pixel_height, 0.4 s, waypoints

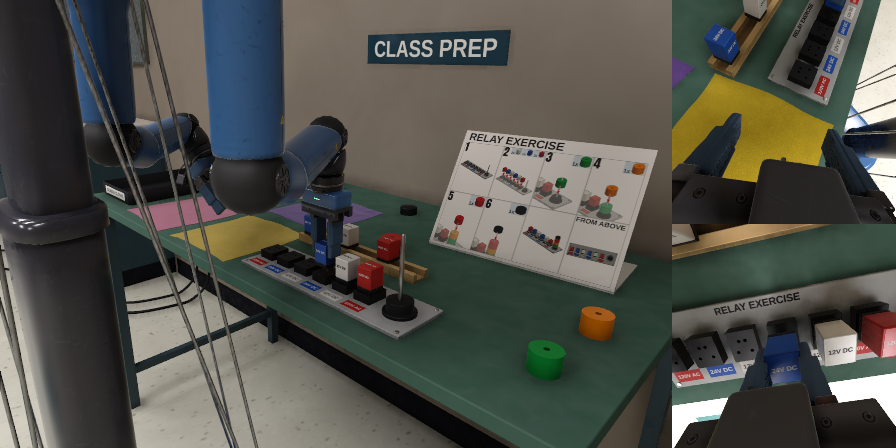R -17 361 934, 0 100 0, 70 0 -72, 33. L -242 330 1155, 58 74 -34, -51 0 -86, 94. Base. Camera 436, 0 31 95, 100 -1 0

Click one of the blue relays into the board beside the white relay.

R326251068500500500467 L233202106500498501500 B500500500
